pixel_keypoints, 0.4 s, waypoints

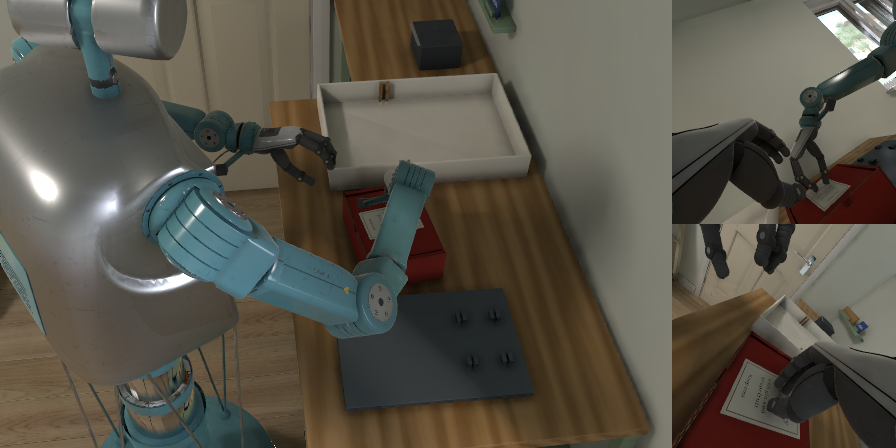R 115 -21 1611, -1 66 75, -1 -75 66, 16, tips 15 31 125, 21 62 125, 4 62 125. L -34 -104 1571, 72 64 27, -67 51 54, 43, tips 15 -18 125, 21 -76 125, 4 -76 125. Base. Camera 2049, 1 -68 -73

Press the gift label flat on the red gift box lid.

R548416491544488493544471490t500500499i500500500 L437358500473432499492407501t500500500i500500500m500500500 B500500500
